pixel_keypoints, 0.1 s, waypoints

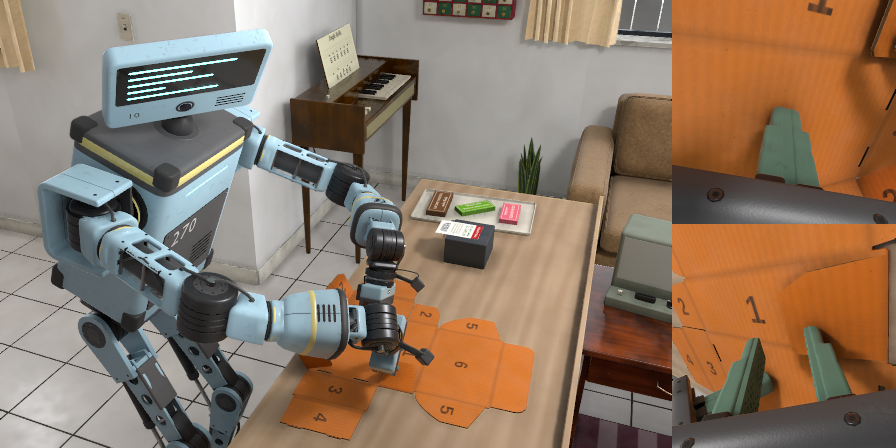R 124 276 1390, 22 43 87, -26 89 -37, 33. L 80 251 1483, -14 99 7, -35 2 -94, 0. Base. Camera 935, -2 -88 -47

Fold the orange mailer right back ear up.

R544662458557666462550708461 L542592501532672500536669504 B500500500
